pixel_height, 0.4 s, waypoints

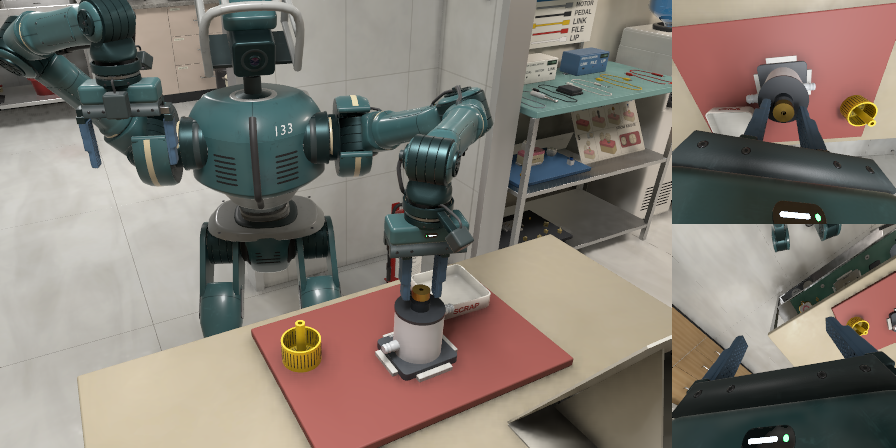R -323 338 827, 0 100 0, 100 0 9, 110. L 123 496 685, 0 100 -1, -99 0 -14, 37. Base. Camera 642, 0 49 87, 100 1 0

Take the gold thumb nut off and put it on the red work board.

R134156304 L420288146500612499500 B500500500
